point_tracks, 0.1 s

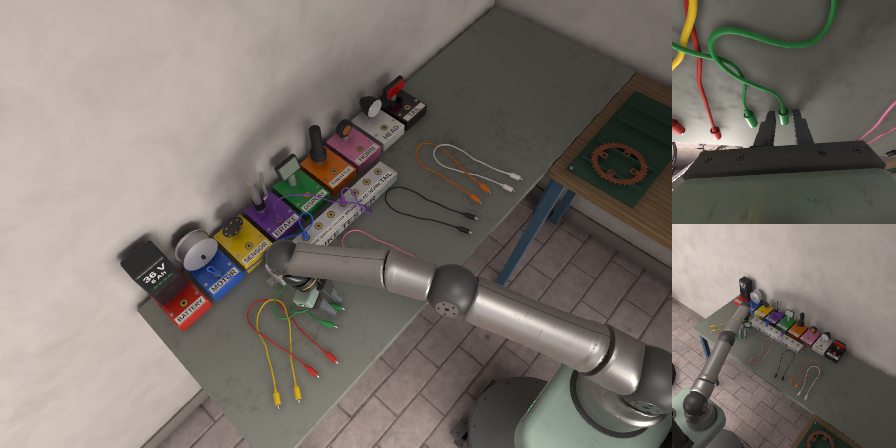R -5 200 1160, 48 57 66, 36 -82 44, 24. Camera 1117, -7 -50 -86
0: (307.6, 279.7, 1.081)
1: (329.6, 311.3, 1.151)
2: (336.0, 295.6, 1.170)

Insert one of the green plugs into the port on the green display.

0: (307.4, 279.7, 1.081)
1: (331.3, 307.1, 1.156)
2: (334.3, 299.7, 1.165)
